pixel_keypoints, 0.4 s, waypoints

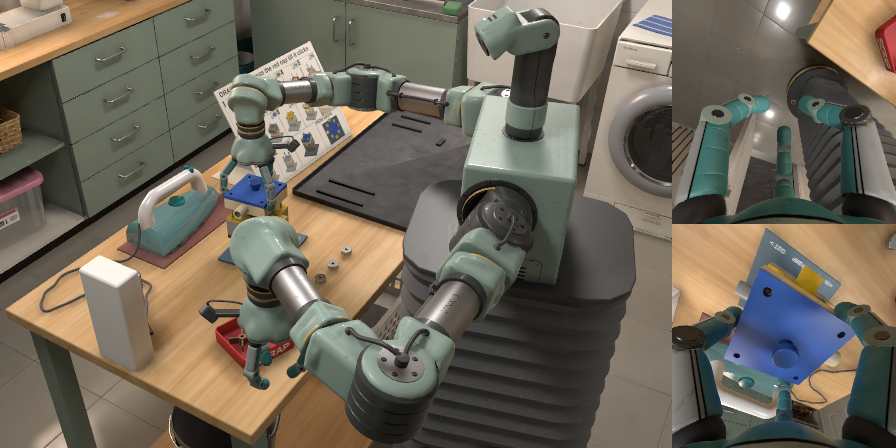R -181 -73 1681, 0 82 57, -43 52 -74, 109, tips 0 -56 147, 57 34 147, -56 33 147. L -95 224 1142, 0 82 57, -49 -49 72, 37, tips 0 27 146, 23 -13 146, -23 -13 146. Base. Camera 1060, 0 -82 -57

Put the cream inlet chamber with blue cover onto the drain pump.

R415384501431436498407472505t500521498i447482491m552483490 L433627500430698500446733500t500499500i500500500m500501500 B500500500
